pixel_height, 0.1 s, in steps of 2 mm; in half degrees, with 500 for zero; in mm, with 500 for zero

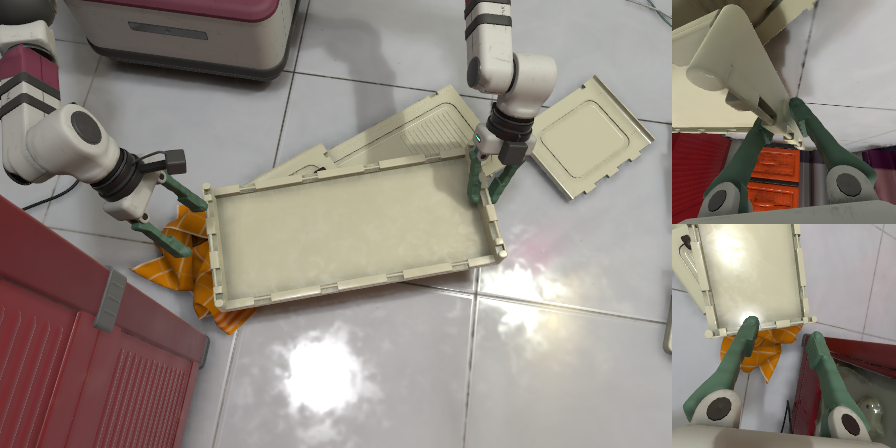R -218 791 273, 48 84 -24, -20 -15 -97, 60. L 246 898 369, -15 84 -52, 97 22 7, 15. Camera 1003, 0 94 33, 100 0 0

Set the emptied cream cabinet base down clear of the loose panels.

R186225106 L496196053500487501485
